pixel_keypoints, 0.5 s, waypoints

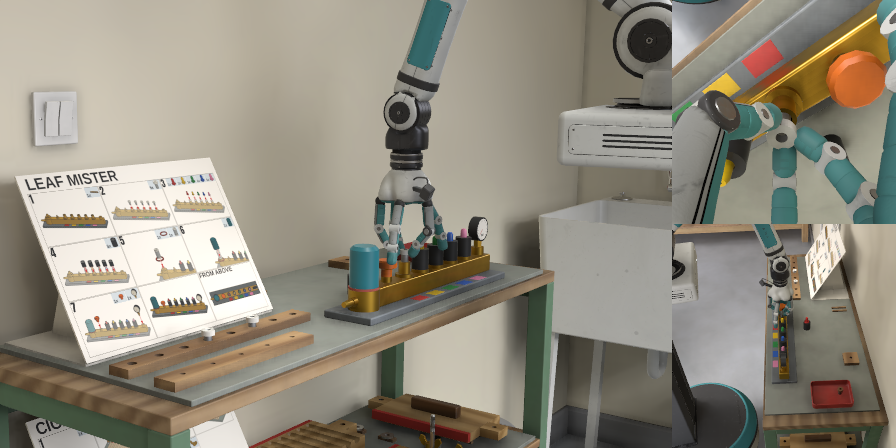R 126 46 1829, -1 99 16, -81 -10 57, 15, tips 0 -16 145, 89 -29 145, 9 12 145, -9 13 145, -89 -29 145. Camera 441, 1 -99 -16

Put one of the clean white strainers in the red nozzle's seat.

R568450501571547503562545499t500506497i501500500m496495496r505496497l500500500
